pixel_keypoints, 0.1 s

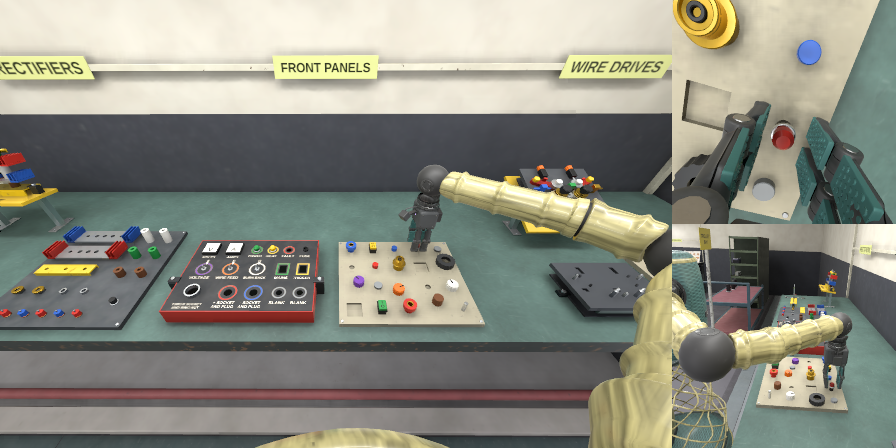R 272 60 875, 0 79 62, 0 -62 79, 36. Base. Head -12 38. Camera 1437, 0 -79 -61

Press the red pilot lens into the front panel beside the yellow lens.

R587482501581529517579522485 B500500500 E500500
